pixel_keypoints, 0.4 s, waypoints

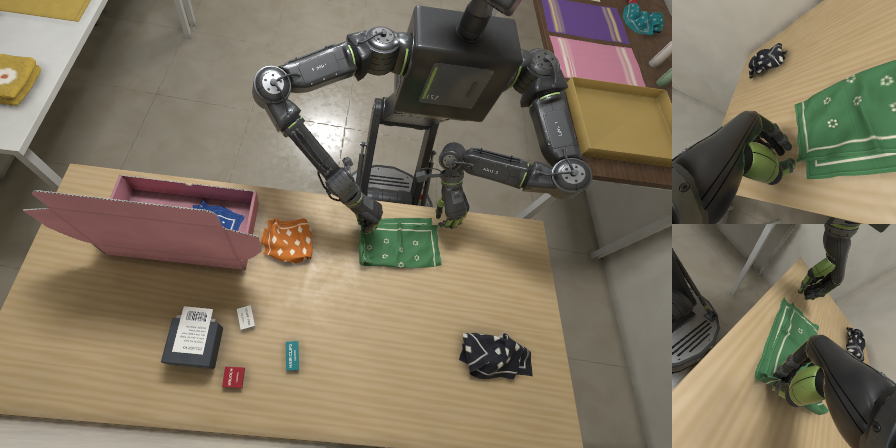R 91 -6 1166, -13 53 84, 99 13 7, 0, tips 16 34 125, 22 49 125, 6 49 126, -12 47 122, -28 49 109. L 334 -15 1176, -9 42 90, -36 -86 36, 11, tips 15 -34 124, 21 -60 125, 4 -59 125, -13 -61 122, -27 -62 110. Base. Camera 1082, 10 -42 -90

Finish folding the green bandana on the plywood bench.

R535462500t503530487i496482492m499491495r500501500l500500500 L613474453598486465599516449t500520500i500481500m500480500r500481500l499480499 B500500500
